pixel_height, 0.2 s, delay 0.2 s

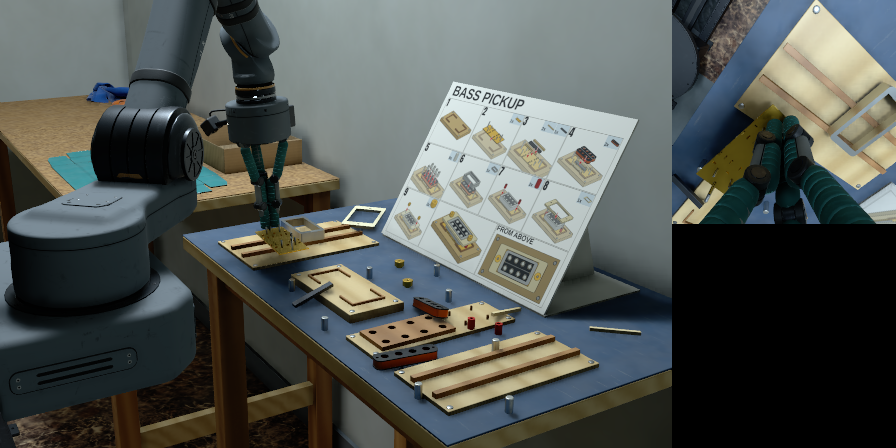R -114 425 1341, 7 100 -1, -37 3 93, 3. Base. Camera 493, 0 31 95, 100 1 0

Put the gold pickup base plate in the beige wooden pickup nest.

R305232069505489499498 B500500500
